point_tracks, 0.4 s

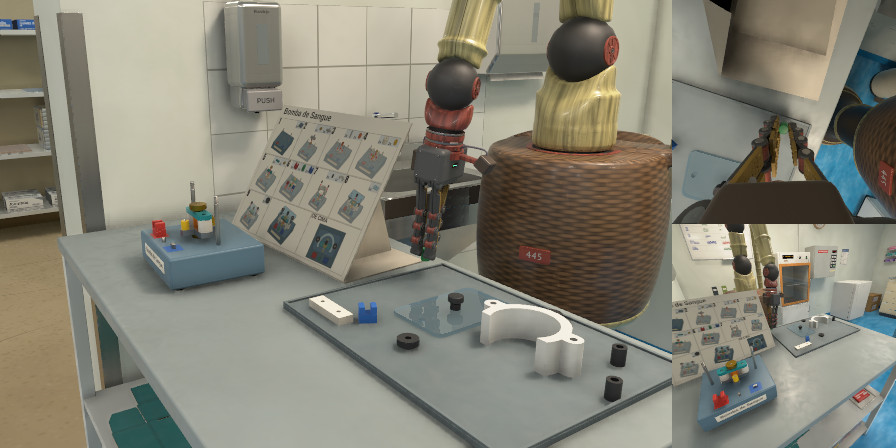R 160 36 1102, -9 93 35, 60 -23 77, 14. Camera 401, 0 -96 -28
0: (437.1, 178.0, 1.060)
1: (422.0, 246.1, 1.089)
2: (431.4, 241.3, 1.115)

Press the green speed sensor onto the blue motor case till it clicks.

0: (439.3, 120.2, 1.033)
1: (424.8, 191.2, 1.065)
2: (432.3, 188.4, 1.085)
